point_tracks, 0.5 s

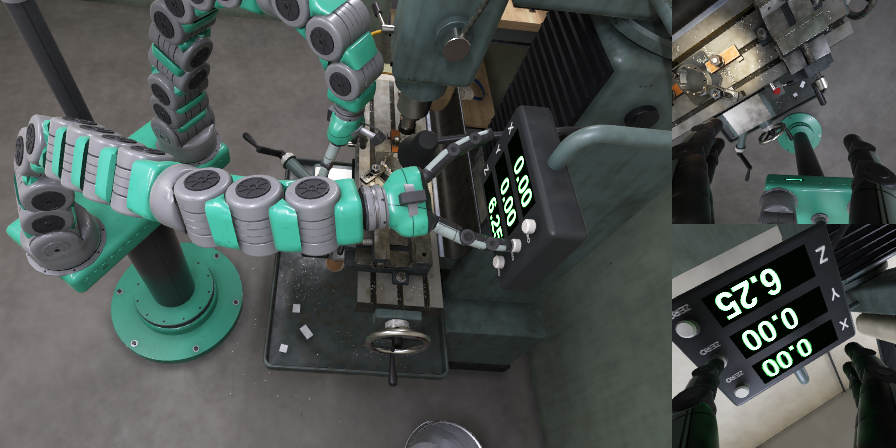R 209 -45 623, 99 -14 8, -15 -98 12, 126, tips 0 -76 145, 12 74 147, -12 74 147. L 10 -135 991, -9 53 84, -56 67 -48, 126, tips 0 75 145, 12 -74 147, -12 -74 147. Camera 1922, 9 -53 -84
0: (402.7, 202.2, 0.614)
1: (499.4, 242.9, 0.615)
2: (478.7, 138.1, 0.632)
3: (0.000, -0.076, 0.145)
4: (0.012, 0.074, 0.147)
5: (-0.012, 0.074, 0.147)
10: (345.9, 120.3, 0.890)
11: (320.1, 181.6, 0.955)
12: (357.9, 140.6, 1.026)
13: (0.000, 0.075, 0.145)
14: (0.012, -0.074, 0.147)
15: (-0.012, -0.074, 0.147)

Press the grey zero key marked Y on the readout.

0: (405.4, 202.0, 0.614)
1: (502.1, 242.6, 0.615)
2: (481.4, 137.8, 0.632)
3: (0.000, -0.075, 0.146)
10: (346.0, 120.3, 0.890)
11: (320.2, 181.6, 0.955)
12: (357.9, 140.7, 1.026)
